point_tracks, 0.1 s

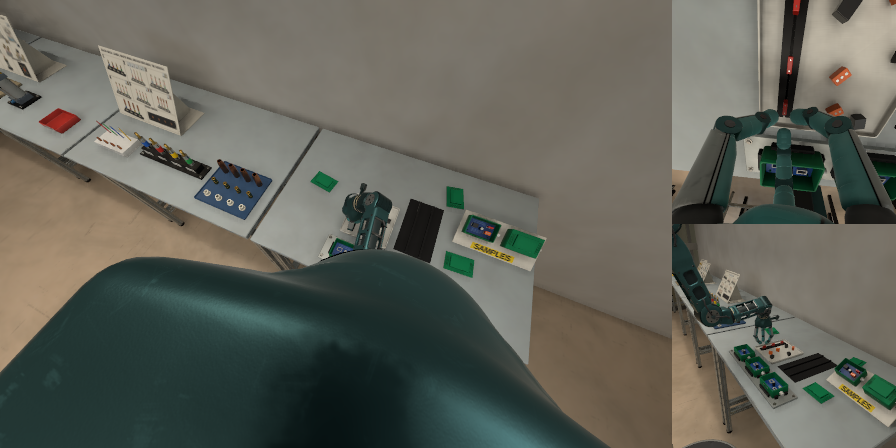R 66 -10 893, -5 42 91, 66 70 -28, 18, tips 0 -17 153, 15 9 152, -15 9 153. Base. Camera 859, 0 -43 -90
0: (355.6, 206.0, 0.784)
1: (348.4, 217.3, 0.898)
2: (354.9, 223.9, 0.888)
3: (0.000, -0.017, 0.153)
4: (0.015, 0.009, 0.152)
5: (-0.015, 0.009, 0.153)
base: (0.000, 0.000, 0.000)

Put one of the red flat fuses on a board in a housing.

0: (355.5, 207.2, 0.789)
1: (348.6, 218.3, 0.903)
2: (354.6, 224.7, 0.893)
4: (0.014, 0.008, 0.152)
5: (-0.014, 0.008, 0.153)
